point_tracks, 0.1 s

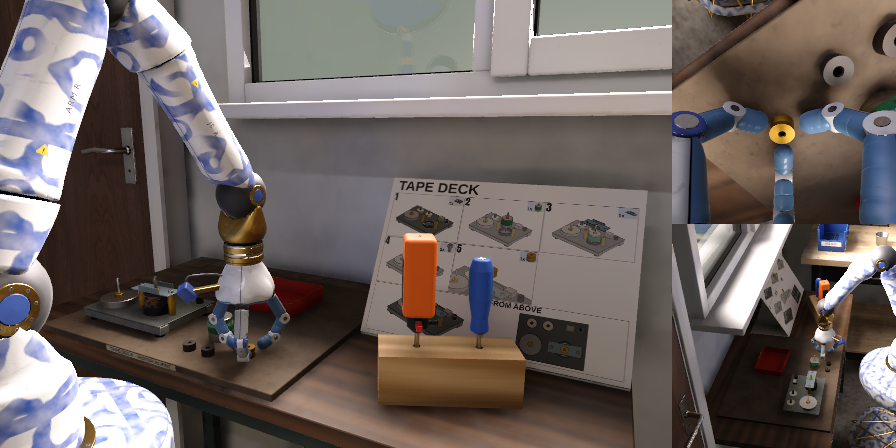R -138 201 794, 1 98 20, -2 -20 98, 32, tips 0 -24 133, 21 12 132, -20 11 132. Base. Camera 377, -1 -98 -20
0: (244.1, 277.8, 0.770)
1: (244.9, 358.1, 0.769)
2: (249.7, 343.4, 0.819)
3: (0.000, -0.024, 0.133)
4: (0.021, 0.012, 0.132)
5: (-0.020, 0.011, 0.132)
base: (0.000, 0.000, 0.000)

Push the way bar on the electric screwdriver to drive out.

0: (243.4, 264.1, 0.765)
1: (244.2, 344.9, 0.764)
2: (249.2, 330.8, 0.815)
4: (0.020, 0.012, 0.132)
5: (-0.021, 0.011, 0.132)
